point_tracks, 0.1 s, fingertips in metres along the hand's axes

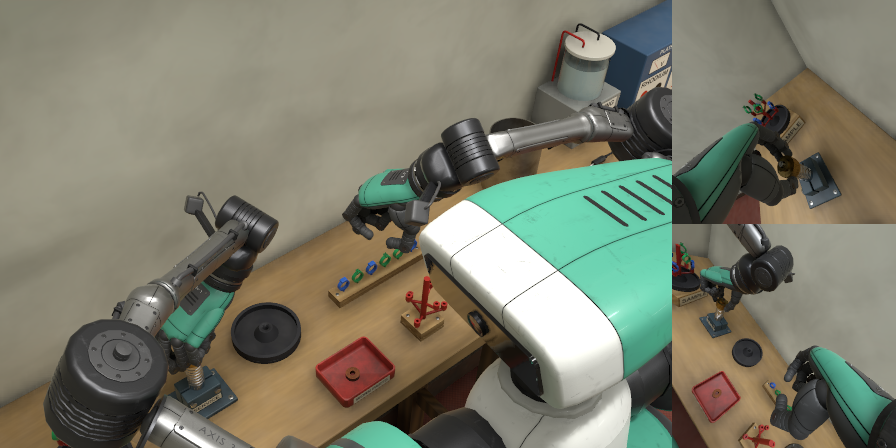R 62 27 1101, 1 71 70, -86 -35 36, 10, tips 18 29 106, 17 65 108, 6 44 75, -10 40 66, -21 39 59. L -203 179 1104, 0 72 70, 76 -45 47, 27, tips 15 -24 124, 24 -66 126, 6 -67 126, -10 -40 66, -21 -39 59. Base. Camera 1020, -1 -72 -70
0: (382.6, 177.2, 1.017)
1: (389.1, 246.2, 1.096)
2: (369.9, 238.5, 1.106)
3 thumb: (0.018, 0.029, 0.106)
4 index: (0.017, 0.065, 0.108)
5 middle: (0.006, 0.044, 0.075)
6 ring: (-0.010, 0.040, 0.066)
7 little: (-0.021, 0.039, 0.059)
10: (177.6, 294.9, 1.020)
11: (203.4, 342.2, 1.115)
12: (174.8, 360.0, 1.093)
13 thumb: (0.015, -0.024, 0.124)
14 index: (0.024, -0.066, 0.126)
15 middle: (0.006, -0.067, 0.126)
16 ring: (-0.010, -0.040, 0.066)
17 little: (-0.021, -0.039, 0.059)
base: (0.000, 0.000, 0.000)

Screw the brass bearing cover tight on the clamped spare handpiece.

0: (382.5, 177.0, 1.017)
1: (388.9, 245.9, 1.095)
2: (369.8, 238.2, 1.106)
4 index: (0.018, 0.064, 0.108)
6 ring: (-0.010, 0.040, 0.067)
7 little: (-0.021, 0.038, 0.059)
10: (177.4, 295.6, 1.020)
11: (200.0, 349.7, 1.106)
12: (179.5, 353.6, 1.101)
13 thumb: (0.017, -0.045, 0.119)
14 index: (0.022, -0.057, 0.123)
15 middle: (0.006, -0.056, 0.122)
16 ring: (-0.010, -0.040, 0.063)
17 little: (-0.021, -0.039, 0.057)
